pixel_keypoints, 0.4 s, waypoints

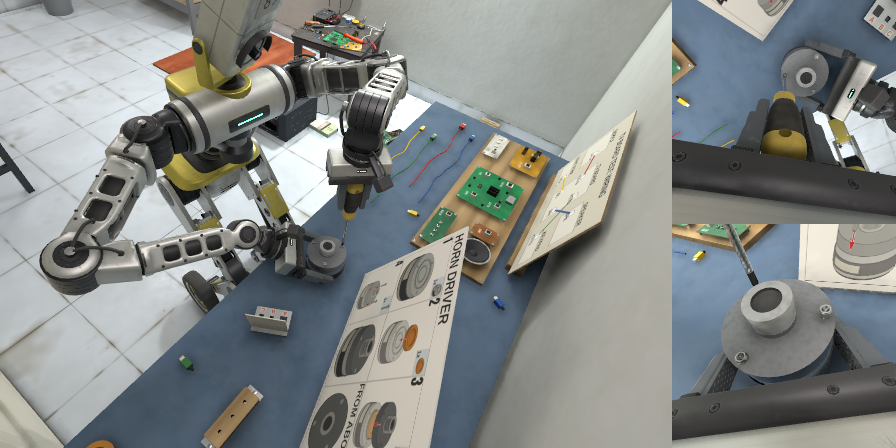R -26 85 880, 81 31 50, 9 78 -62, 92. L 31 -43 749, -10 63 77, -98 5 -18, 33. Base. Camera 1538, 10 -63 -77

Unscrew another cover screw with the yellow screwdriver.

R444532500487527497490581504 L523402506505474501521465509 B500500500
